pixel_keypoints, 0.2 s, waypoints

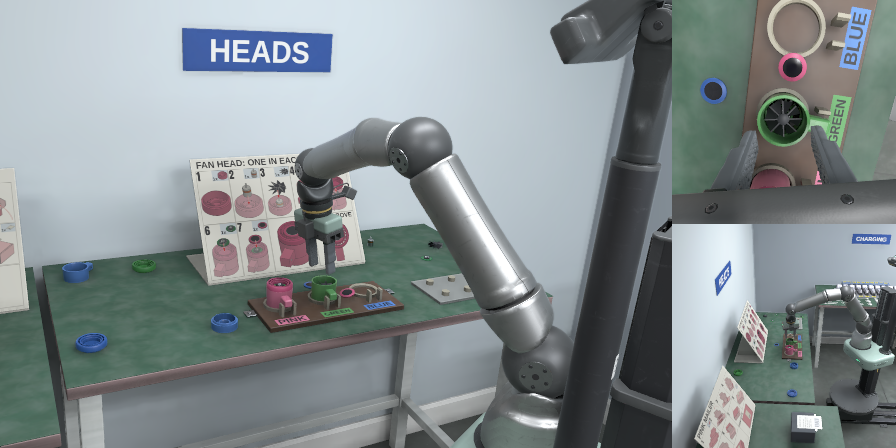R -31 88 1436, 7 92 39, 65 25 -72, 48. Base. Camera 644, 6 -94 -32

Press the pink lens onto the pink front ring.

R497491513492557514515569518 B500500500
